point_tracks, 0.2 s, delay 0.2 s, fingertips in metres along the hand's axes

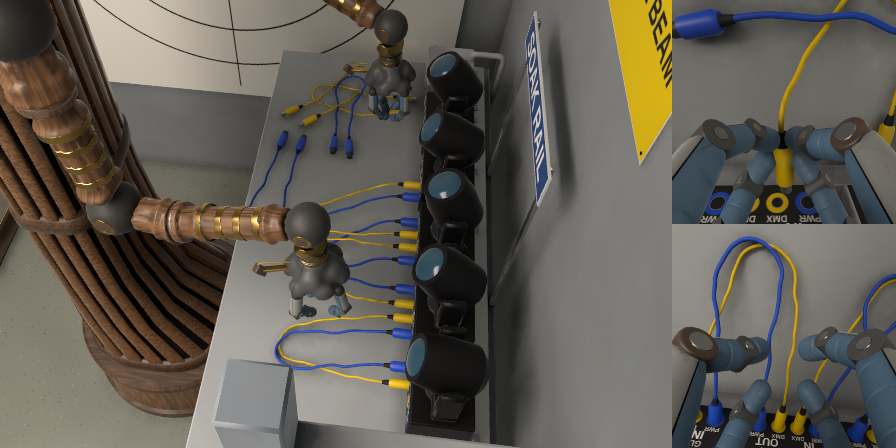R -30 161 1385, 7 56 82, 66 -64 38, 43, tips 0 -31 179, 32 0 179, 1 31 179, -31 0 179. L 148 -310 1801, 6 58 82, -61 -63 49, 15, tips 0 14 177, 16 -3 177, 3 -20 177, -19 4 176. Base. Camera 1391, 2 -57 -82
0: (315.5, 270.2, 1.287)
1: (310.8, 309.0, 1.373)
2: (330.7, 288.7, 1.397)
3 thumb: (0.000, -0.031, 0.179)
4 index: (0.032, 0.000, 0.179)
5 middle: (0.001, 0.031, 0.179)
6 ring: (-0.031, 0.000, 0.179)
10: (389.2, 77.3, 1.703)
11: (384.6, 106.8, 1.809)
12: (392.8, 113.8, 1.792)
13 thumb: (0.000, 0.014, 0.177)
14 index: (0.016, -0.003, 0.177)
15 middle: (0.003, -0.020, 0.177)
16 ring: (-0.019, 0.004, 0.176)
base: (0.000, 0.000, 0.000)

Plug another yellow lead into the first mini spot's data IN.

0: (315.4, 270.4, 1.287)
1: (310.7, 309.2, 1.373)
2: (330.7, 288.8, 1.397)
3 thumb: (0.000, -0.031, 0.178)
4 index: (0.032, 0.000, 0.178)
5 middle: (0.000, 0.031, 0.179)
10: (393.8, 85.2, 1.710)
11: (391.4, 115.7, 1.813)
12: (396.4, 119.7, 1.803)
13 thumb: (0.000, 0.007, 0.173)
14 index: (0.006, 0.001, 0.171)
15 middle: (-0.001, -0.011, 0.172)
16 ring: (-0.011, 0.000, 0.172)
